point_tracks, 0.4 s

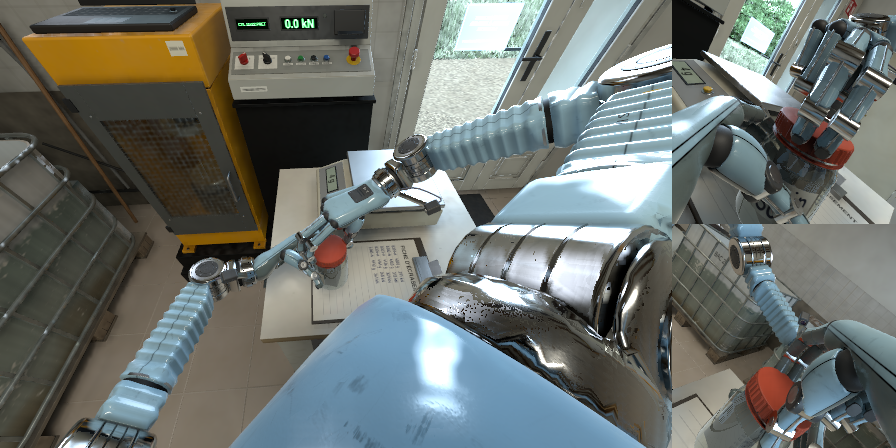R -10 51 529, -16 72 68, -88 21 -43, 75, tips 15 45 128, 27 135 128, 8 137 128, -10 64 58, -22 63 50. L -18 90 571, 84 54 -2, -48 72 -50, 78, tips 13 -40 128, 24 -136 129, 6 -134 128, -12 -131 123, -28 -134 107. Camera 582, 0 -65 -76
0: (340.3, 203.5, 0.448)
1: (349.7, 242.0, 0.549)
2: (309.5, 253.2, 0.509)
3: (0.015, 0.045, 0.128)
4: (0.027, 0.135, 0.128)
5: (0.008, 0.137, 0.128)
6: (-0.010, 0.064, 0.058)
7: (-0.022, 0.063, 0.050)
10: (282.7, 234.1, 0.573)
11: (315.7, 281.0, 0.546)
12: (337.2, 246.1, 0.595)
13: (0.013, -0.040, 0.128)
14: (0.024, -0.136, 0.129)
15: (0.006, -0.134, 0.128)
16: (-0.012, -0.131, 0.123)
17: (-0.028, -0.134, 0.107)

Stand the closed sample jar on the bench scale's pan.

0: (341.4, 205.3, 0.446)
1: (347.9, 245.5, 0.543)
2: (311.6, 249.8, 0.517)
3: (0.019, 0.063, 0.128)
4: (0.025, 0.119, 0.128)
5: (0.007, 0.122, 0.126)
10: (283.3, 233.8, 0.571)
11: (318.8, 277.6, 0.549)
12: (336.5, 247.7, 0.591)
13: (0.018, -0.055, 0.129)
14: (0.023, -0.118, 0.129)
15: (0.005, -0.126, 0.128)
16: (-0.012, -0.126, 0.124)
